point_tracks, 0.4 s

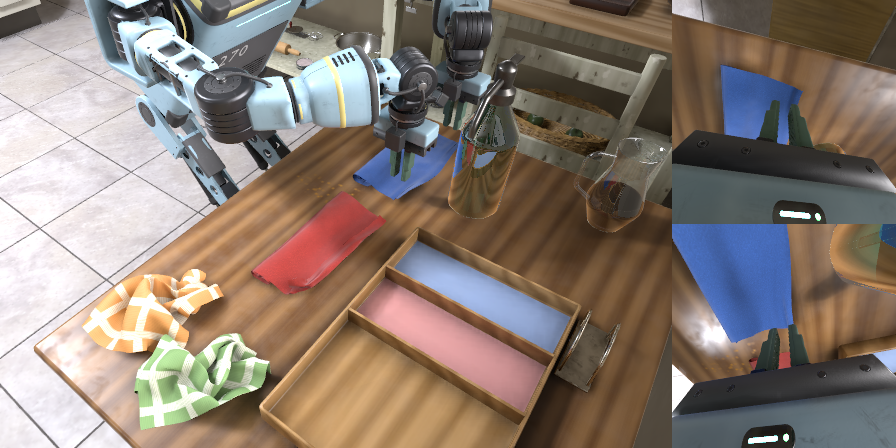R 127 -103 982, 0 71 70, 79 43 -44, 14. L 258 -227 1103, 1 70 71, 79 43 -43, 14. Base. Camera 1446, 0 -71 -71
0: (405.7, 118.3, 0.898)
1: (392.4, 167.4, 0.989)
2: (407.0, 174.0, 0.974)
10: (461.0, 71.1, 1.018)
11: (458.4, 123.5, 1.096)
12: (444.7, 118.2, 1.111)
base: (0.000, 0.000, 0.000)

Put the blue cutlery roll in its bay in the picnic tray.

0: (400.7, 111.7, 0.902)
1: (384.6, 159.7, 0.996)
2: (405.7, 169.2, 0.975)
10: (458.5, 55.8, 1.037)
11: (456.2, 108.4, 1.115)
12: (442.8, 103.4, 1.130)
